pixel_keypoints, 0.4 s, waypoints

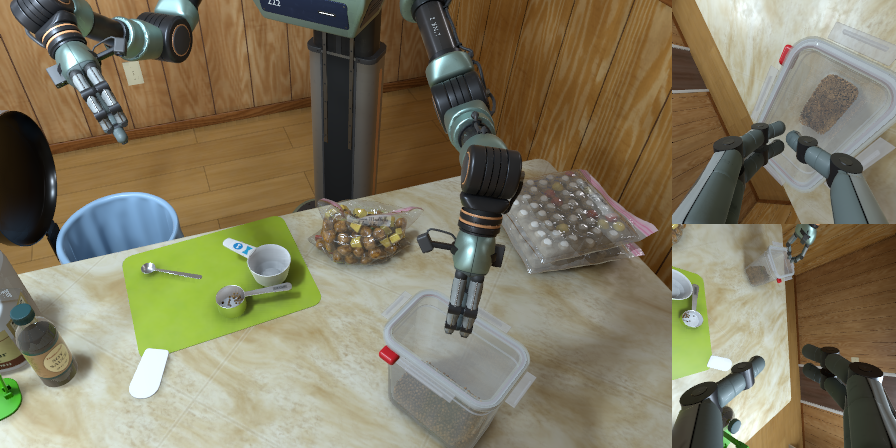R -341 -150 888, 54 84 -9, 17 -21 -96, 40, tips 0 -30 145, 12 28 146, -12 28 146. L 185 150 862, -13 95 27, 23 -23 94, 0, tips 0 11 146, 12 -7 147, -12 -7 147. Camera 974, 0 -71 -71

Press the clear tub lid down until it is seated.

R244262500t500500500i500500500m500500500 L636542511621649508620656513t500484493i500513495m500512495
